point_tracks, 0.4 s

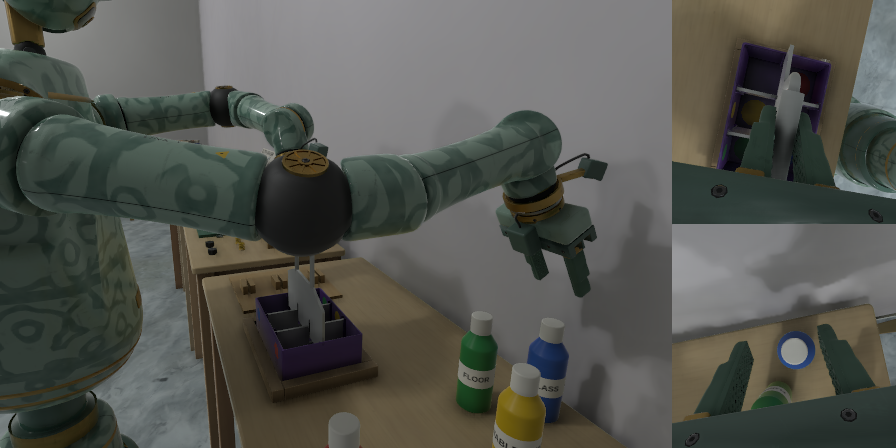R 314 75 583, 45 79 40, 39 23 -89, 56. L -55 27 732, 15 98 -14, -92 9 -37, 15. Base. Camera 438, 1 -97 -26
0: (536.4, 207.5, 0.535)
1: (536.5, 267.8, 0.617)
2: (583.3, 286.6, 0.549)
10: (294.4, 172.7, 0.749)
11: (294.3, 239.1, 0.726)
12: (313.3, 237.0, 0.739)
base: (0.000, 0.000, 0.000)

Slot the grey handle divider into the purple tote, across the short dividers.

0: (537.3, 207.8, 0.535)
1: (537.2, 268.2, 0.617)
2: (584.1, 287.0, 0.549)
10: (295.1, 196.7, 0.759)
11: (298.6, 262.6, 0.738)
12: (309.4, 261.2, 0.745)
